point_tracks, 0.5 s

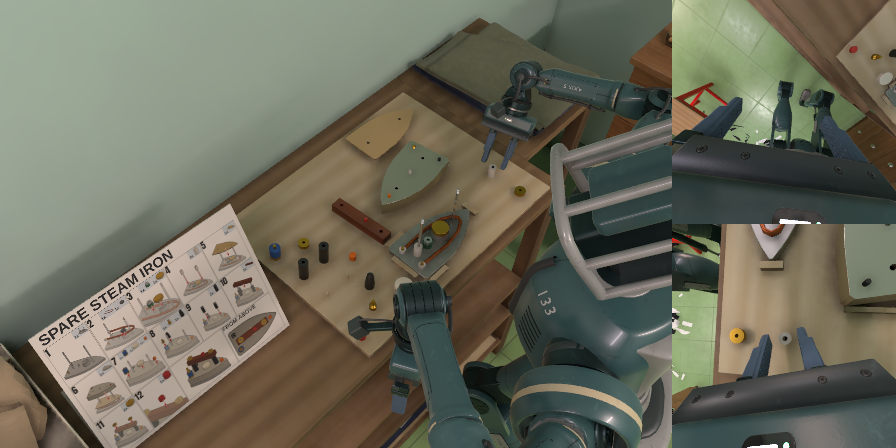R 369 -148 1755, -25 87 43, -87 -40 30, 36. L 115 237 1199, 0 61 79, 30 -76 58, 110. Base. Camera 1361, 0 -61 -79
0: (511.8, 111.2, 1.703)
1: (505.2, 163.9, 1.746)
2: (482.7, 155.0, 1.763)
10: (413.8, 334.9, 1.104)
11: (417.1, 337.5, 1.237)
12: (396.8, 408.8, 1.161)
base: (0.000, 0.000, 0.000)

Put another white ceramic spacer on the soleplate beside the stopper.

0: (510.2, 116.7, 1.717)
1: (499.3, 167.0, 1.763)
2: (486.1, 161.9, 1.773)
